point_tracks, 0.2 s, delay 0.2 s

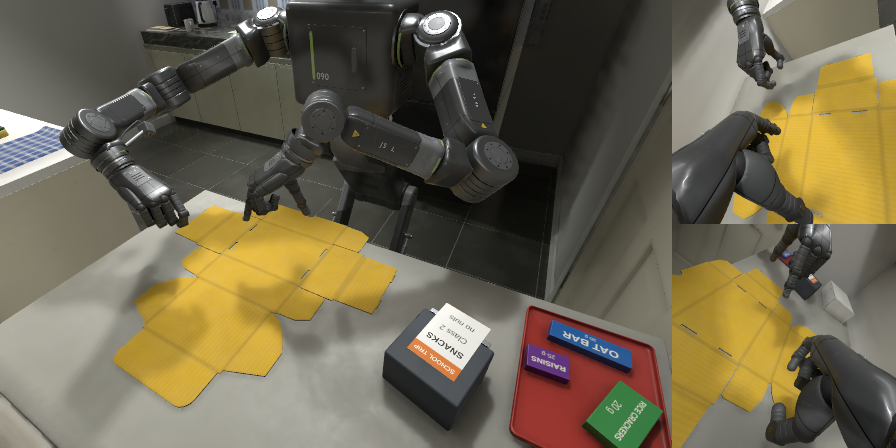R -340 4 717, 11 81 58, 87 20 -45, 28, tips 16 17 107, 16 76 108, 6 44 74, -10 40 66, -21 39 60. L -119 -21 681, 3 78 62, 99 -10 7, 72, tips 15 12 123, 15 -106 124, 6 -44 75, -10 -40 67, -21 -39 60. Base. Camera 537, -3 -79 -62
0: (146.6, 173.3, 0.647)
1: (164.0, 222.5, 0.728)
2: (179.0, 227.2, 0.706)
3: (0.016, 0.017, 0.107)
4: (0.016, 0.076, 0.108)
5: (0.006, 0.044, 0.074)
6: (-0.010, 0.040, 0.066)
7: (-0.021, 0.039, 0.060)
10: (265.2, 157.5, 0.606)
11: (298.1, 210.1, 0.684)
12: (251.4, 214.6, 0.677)
13: (0.015, 0.012, 0.123)
14: (0.015, -0.106, 0.124)
15: (0.006, -0.044, 0.075)
16: (-0.010, -0.040, 0.067)
17: (-0.021, -0.039, 0.060)
base: (0.000, 0.000, 0.000)

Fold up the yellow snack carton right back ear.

0: (146.2, 195.0, 0.655)
1: (164.3, 242.0, 0.734)
2: (178.8, 246.8, 0.712)
3: (0.016, 0.017, 0.106)
6: (-0.010, 0.041, 0.066)
7: (-0.022, 0.039, 0.059)
10: (271.4, 162.4, 0.623)
11: (302.2, 217.2, 0.690)
12: (258.9, 213.6, 0.705)
14: (0.016, -0.106, 0.124)
15: (0.006, -0.043, 0.075)
